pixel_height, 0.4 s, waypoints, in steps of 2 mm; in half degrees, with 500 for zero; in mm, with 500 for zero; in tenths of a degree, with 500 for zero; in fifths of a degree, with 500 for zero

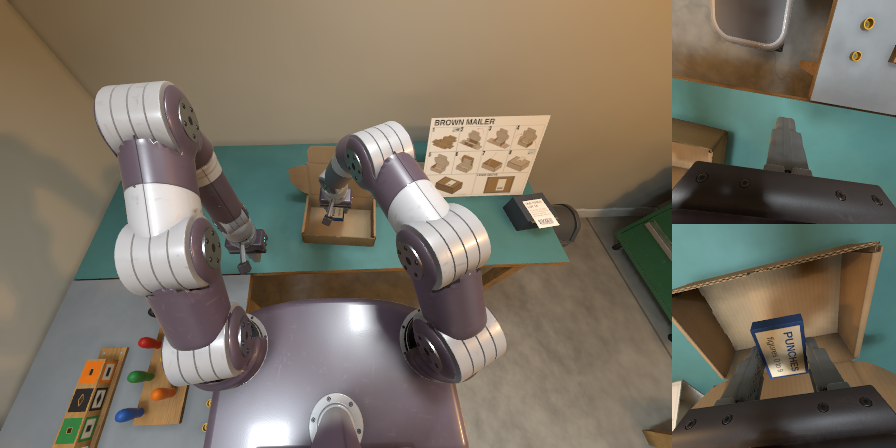R 4 739 493, 3 97 24, -100 1 9, 51. L -232 714 306, 0 100 0, -100 0 -3, 0. Base. Head -2 60. Camera 1626, 0 86 50, 100 0 0

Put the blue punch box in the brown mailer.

R321212425501498501492 L256255456 B500500500 E500499
